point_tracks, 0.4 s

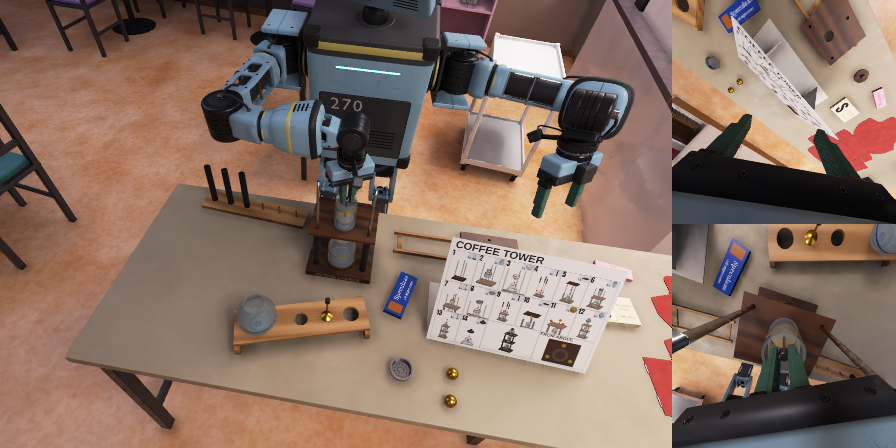R 29 -67 1016, -5 66 75, -93 23 -27, 12. L 468 -39 824, 3 81 59, 92 -26 30, 87. Base. Camera 993, 5 -67 -74
0: (349.6, 162.0, 0.926)
1: (351.6, 196.2, 1.020)
2: (340.3, 198.9, 1.012)
10: (572.4, 153.7, 0.753)
11: (572.1, 198.9, 0.840)
12: (534.9, 211.1, 0.808)
base: (0.000, 0.000, 0.000)

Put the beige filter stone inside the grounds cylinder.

0: (349.0, 167.1, 0.939)
1: (353.7, 199.8, 1.035)
2: (337.3, 203.7, 1.022)
10: (572.4, 153.7, 0.753)
11: (572.1, 198.9, 0.840)
12: (534.9, 211.0, 0.808)
